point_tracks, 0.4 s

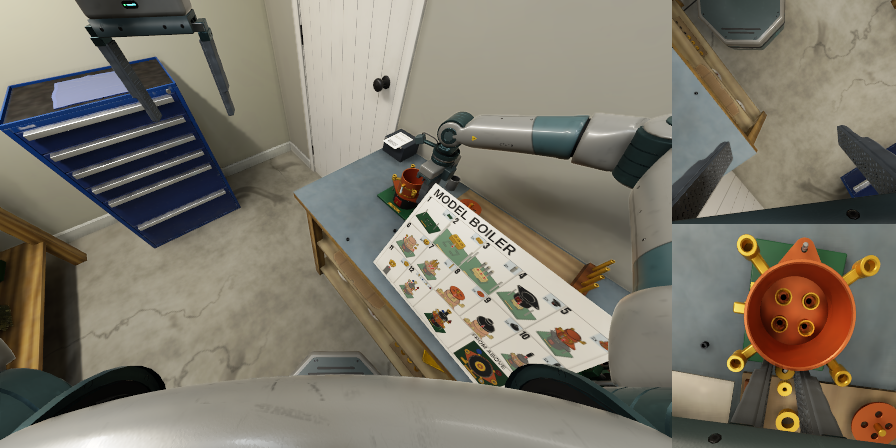R 306 -88 779, 0 59 81, 81 -48 35, 26. L -278 -221 434, 0 59 80, -99 13 -10, 128. Base. Camera 661, 0 -59 -81
0: (435.4, 171.1, 0.682)
1: (418.4, 200.7, 0.771)
2: (427.3, 195.0, 0.787)
10: (150.5, 29.0, 0.338)
11: (150.7, 112.0, 0.427)
12: (230.8, 105.9, 0.441)
base: (0.000, 0.000, 0.000)

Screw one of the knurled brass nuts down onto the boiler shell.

0: (436.8, 172.8, 0.677)
1: (419.6, 202.5, 0.766)
2: (428.4, 196.8, 0.782)
10: (149.7, 28.5, 0.336)
11: (150.0, 111.9, 0.425)
12: (230.5, 105.9, 0.439)
